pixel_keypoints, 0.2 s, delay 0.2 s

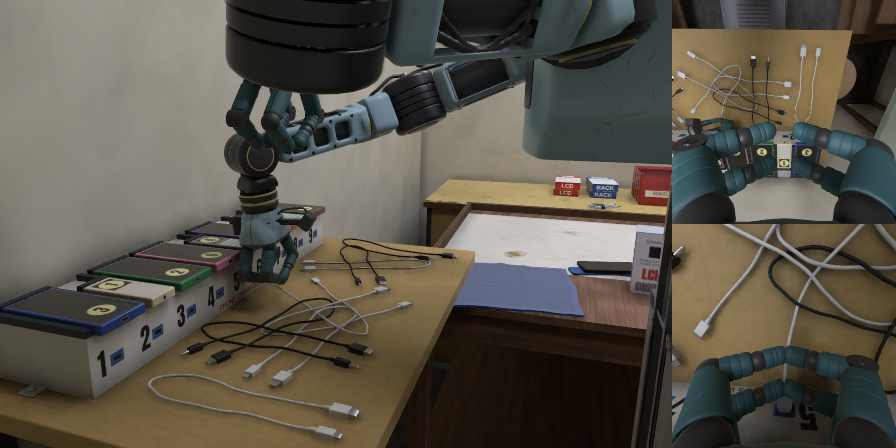R -102 103 935, 12 95 29, -36 32 -88, 0, tips 19 -3 108, 19 6 109, -19 6 108, -19 -5 108. L -65 -74 633, -6 96 27, -36 23 -90, 13, tips 19 14 109, 19 -14 109, -19 -14 109, -19 15 109. Base. Camera 1199, -1 -97 -24

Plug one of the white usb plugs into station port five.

R421486503435586503430594503t500513487i500480480m500483483r500517483 L444232501434402504446398498t500500500i500500500m500500500r500500500 B500500500
